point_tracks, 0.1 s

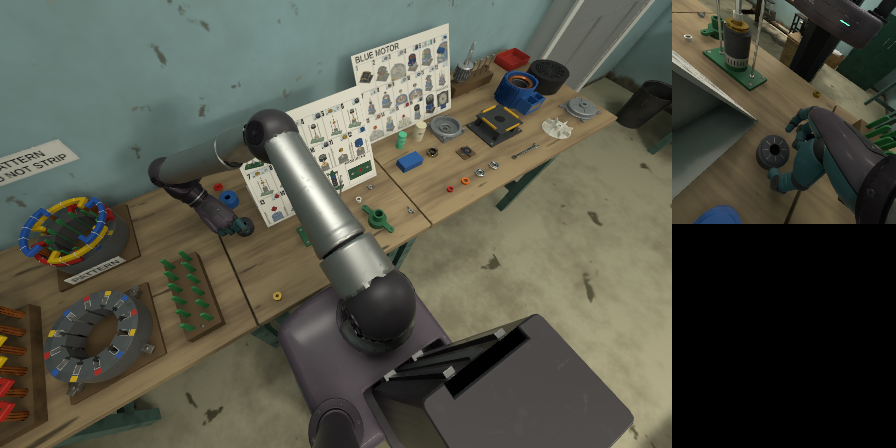R -294 -2 844, 17 33 93, 72 60 -34, 43, tips 15 7 119, 15 86 119, 6 43 74, -10 40 66, -21 39 60. Base. Head -31 60. Camera 779, 0 -50 -87
0: (216.0, 207.4, 0.733)
1: (232.3, 216.3, 0.855)
2: (244.7, 228.6, 0.833)
3: (0.015, 0.007, 0.119)
4: (0.015, 0.086, 0.119)
5: (0.006, 0.043, 0.074)
6: (-0.010, 0.040, 0.066)
7: (-0.021, 0.039, 0.060)
base: (0.000, 0.000, 0.000)
head: (-0.535, 1.051)

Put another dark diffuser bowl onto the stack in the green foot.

0: (217.1, 208.0, 0.737)
1: (233.2, 216.7, 0.860)
2: (245.6, 229.1, 0.838)
